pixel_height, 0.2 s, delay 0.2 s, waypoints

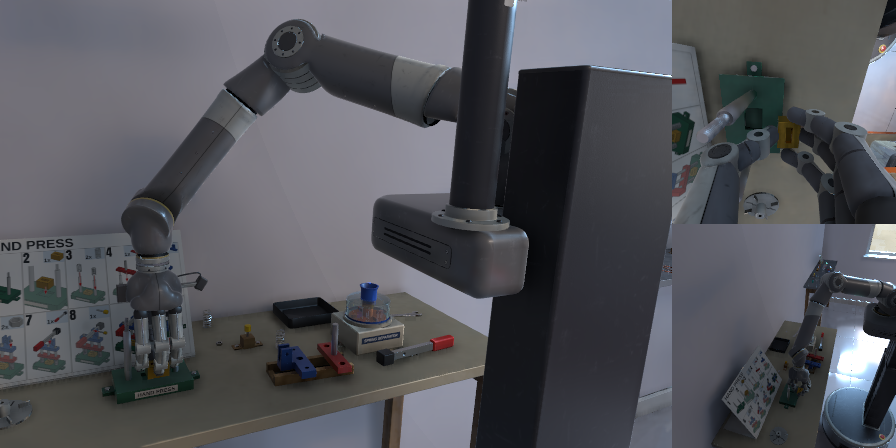R -323 476 937, 3 100 -5, 48 -6 -87, 23, tips 0 -18 175, 30 12 177, 0 29 179, -30 7 174. Base. Camera 558, 1 20 98, 100 -5 0

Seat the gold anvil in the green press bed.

R154358072500501501486t500518492i500500500m500467486r500500500 B500500500
